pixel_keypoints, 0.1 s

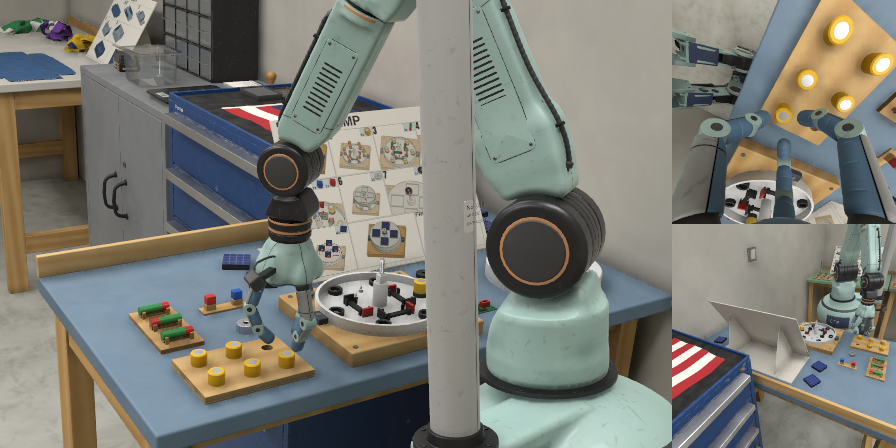R -69 158 1310, -4 94 34, -53 -31 79, 36, tips 0 -26 146, 22 13 146, -22 13 147. Base. Camera 655, 4 -94 -34

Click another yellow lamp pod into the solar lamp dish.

R452550501461679499440654502t500500500i499499500m500500500
